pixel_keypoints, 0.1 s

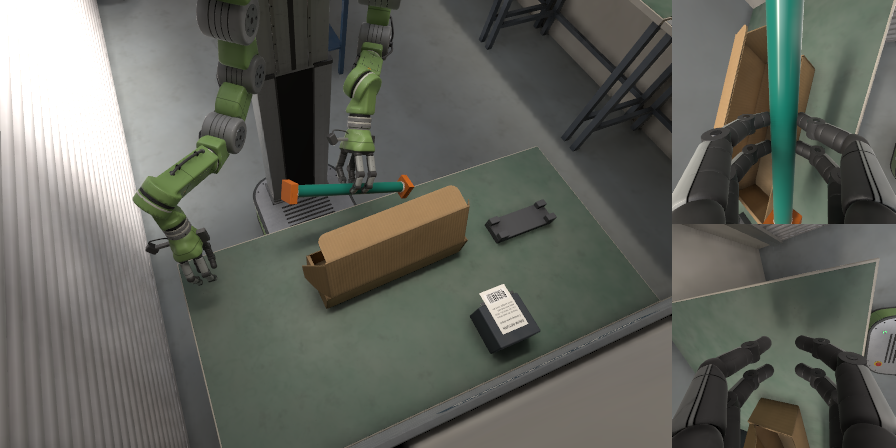R -328 122 1030, 19 71 68, -22 -64 73, 26, tips 19 -21 146, 18 21 146, -18 21 147, -18 -21 147. L 47 -95 1060, -7 96 26, -53 -26 81, 22, tips 19 18 145, 18 -20 145, -18 -19 145, -18 19 145. Base. Camera 1936, 4 -48 -88

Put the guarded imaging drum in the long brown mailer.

R349522500370583497370559503t500500500i500500500m500500500r500500500 L525374509527441510533443519t500465478i500550464m500549464r500451465 B500500500
